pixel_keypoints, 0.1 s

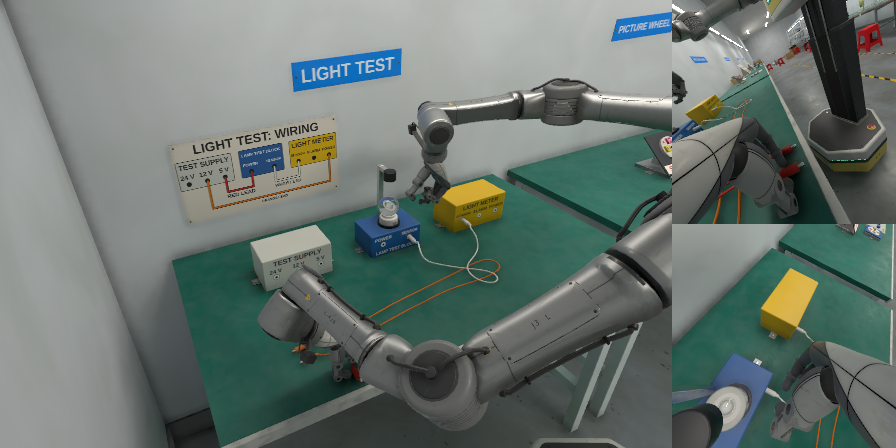R 227 -64 1258, -50 77 40, 80 24 54, 8, tips 17 34 122, 19 68 124, 7 47 80, -11 43 71. L 41 319 960, 20 87 44, -87 37 -33, 8, tips 17 -33 122, 18 -68 124, 6 -47 80, -11 -43 71. Base. Camera 777, -4 -85 -52

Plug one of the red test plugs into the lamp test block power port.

R604413499t500500500i500500500m500500500r500500500 L507656502511726500525714503t500500501i500500500m500500501r500500500 B500500500
